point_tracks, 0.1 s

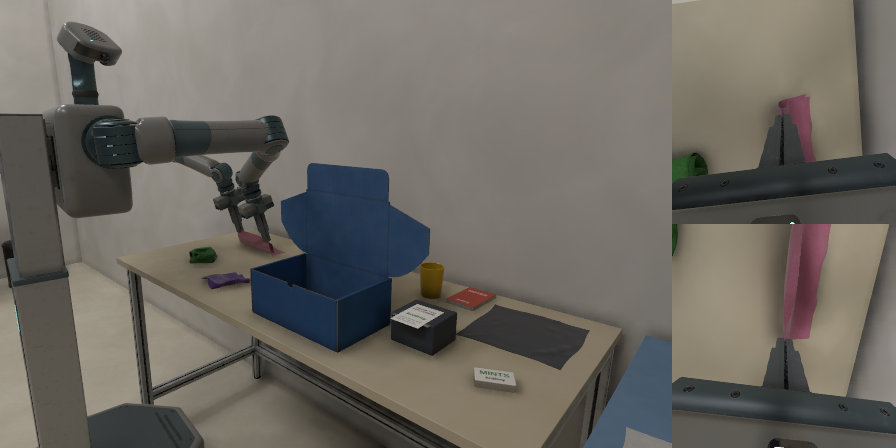R -276 58 1766, 21 89 40, 73 -42 54, 2. L -416 22 1924, 20 89 40, 73 -41 55, 2. Base. Camera 528, 0 -97 -23
0: (256.8, 210.3, 1.718)
1: (263.1, 238.8, 1.760)
2: (267.6, 236.4, 1.772)
10: (230.5, 202.8, 1.876)
11: (240.9, 227.0, 1.930)
12: (236.6, 229.1, 1.918)
base: (0.000, 0.000, 0.000)

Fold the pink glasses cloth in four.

0: (247.3, 218.8, 1.698)
1: (258.2, 245.3, 1.750)
2: (262.1, 242.4, 1.760)
10: (221.6, 210.4, 1.856)
11: (235.8, 232.4, 1.918)
12: (232.1, 235.0, 1.908)
